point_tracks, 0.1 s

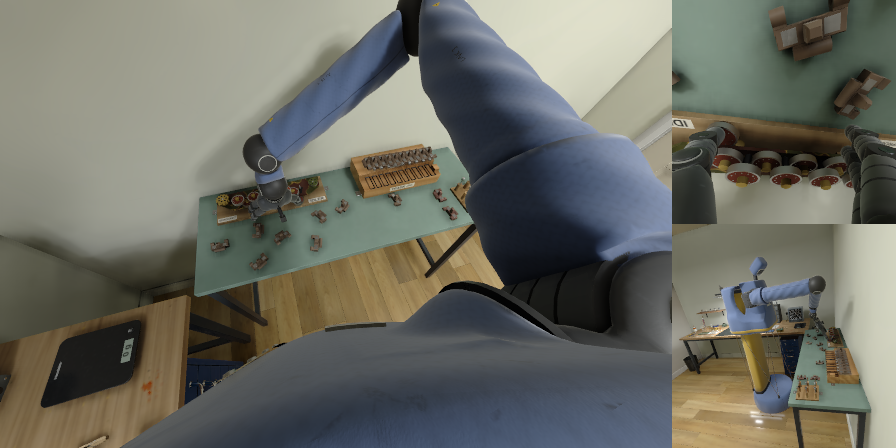R -228 -64 850, -22 15 96, -92 30 -26, 152, tips 0 -90 177, 15 90 178, -15 89 178. Base. Head -16 57. Camera 1526, 0 -54 -84
0: (273.8, 198.1, 0.735)
1: (296.8, 200.0, 0.873)
2: (252.0, 212.8, 0.828)
3: (0.000, -0.090, 0.177)
4: (0.015, 0.090, 0.178)
5: (-0.015, 0.089, 0.178)
base: (0.000, 0.000, 0.000)
head: (-0.278, 0.995)

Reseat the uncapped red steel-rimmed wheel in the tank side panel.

0: (274.4, 197.9, 0.733)
1: (296.3, 200.7, 0.872)
2: (251.7, 212.5, 0.824)
3: (0.000, -0.084, 0.179)
